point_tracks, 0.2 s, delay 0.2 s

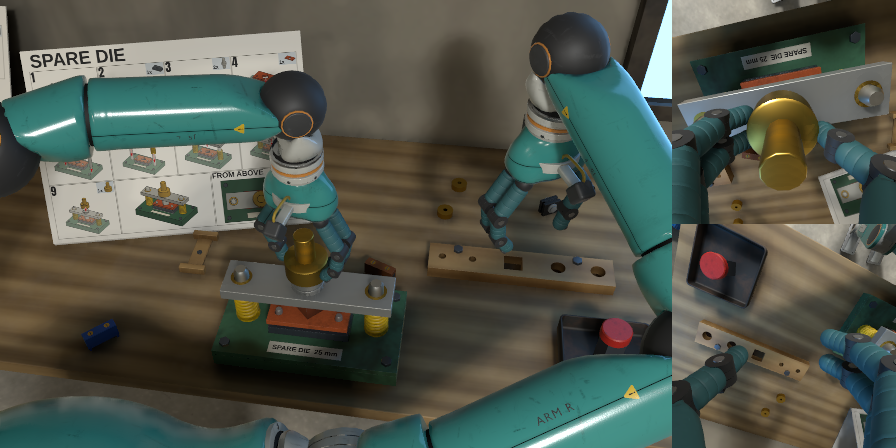R 229 3 864, 3 71 70, -95 24 -20, 59, tips 0 -39 146, 12 38 146, -12 37 146. L -38 43 936, 3 71 70, -92 -26 31, 47, tips 0 32 146, 12 -32 147, -12 -31 147. Base. Camera 844, -3 -71 -70
0: (548.1, 145.4, 0.779)
1: (560.9, 217.9, 0.871)
2: (499.8, 234.2, 0.856)
3: (0.000, -0.039, 0.146)
4: (0.012, 0.038, 0.146)
5: (-0.012, 0.037, 0.146)
10: (298.6, 186.2, 0.852)
11: (281.4, 249.6, 0.947)
12: (329.0, 264.2, 0.926)
13: (0.000, 0.032, 0.146)
14: (0.012, -0.032, 0.147)
15: (-0.012, -0.031, 0.147)
base: (0.000, 0.000, 0.000)

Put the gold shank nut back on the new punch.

0: (548.1, 145.3, 0.779)
1: (561.3, 217.7, 0.871)
2: (499.5, 234.2, 0.855)
5: (-0.012, 0.038, 0.146)
10: (298.6, 191.4, 0.859)
11: (286.9, 255.5, 0.951)
12: (323.9, 266.8, 0.935)
13: (0.000, 0.008, 0.139)
14: (0.012, -0.012, 0.142)
15: (-0.012, -0.013, 0.142)
